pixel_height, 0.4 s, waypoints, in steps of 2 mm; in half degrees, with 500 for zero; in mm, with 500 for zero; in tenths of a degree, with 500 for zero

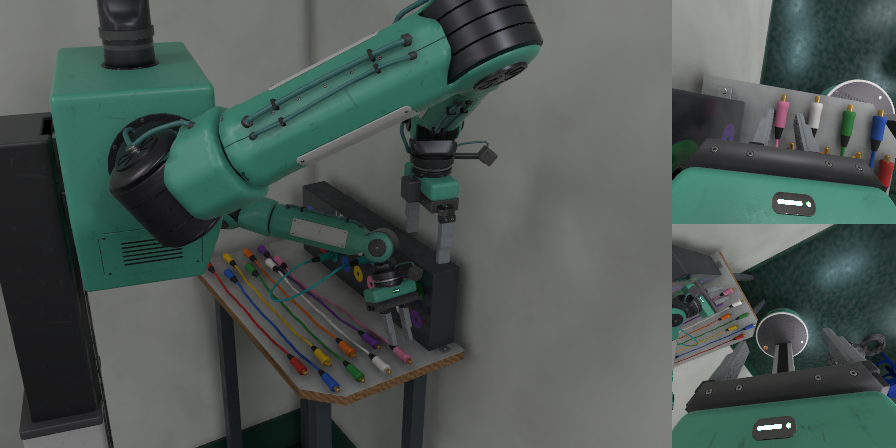R 150 518 1049, 0 100 0, 31 0 -95, 110. L 140 885 1305, 21 91 -37, -86 -1 -50, 30. Base. Camera 1738, 0 42 91, 100 0 0

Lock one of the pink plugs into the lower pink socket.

L399350409501500500500
